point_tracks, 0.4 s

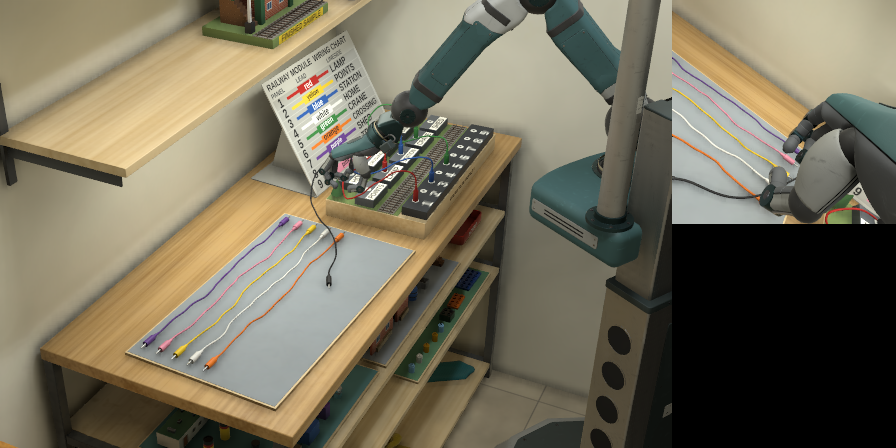R 14 -69 2263, -13 92 37, -92 -25 31, 10, tips 17 29 107, 17 65 108, 6 44 74. Base. Camera 2102, 0 -85 -52
0: (349.2, 137.3, 2.219)
1: (348.2, 192.4, 2.259)
2: (335.2, 189.0, 2.268)
3: (0.017, 0.029, 0.107)
4: (0.017, 0.065, 0.108)
5: (0.006, 0.044, 0.074)
base: (0.000, 0.000, 0.000)

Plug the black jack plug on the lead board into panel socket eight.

0: (330.0, 182.1, 2.162)
1: (336.3, 235.1, 2.213)
2: (321.9, 234.1, 2.216)
3: (0.017, 0.030, 0.106)
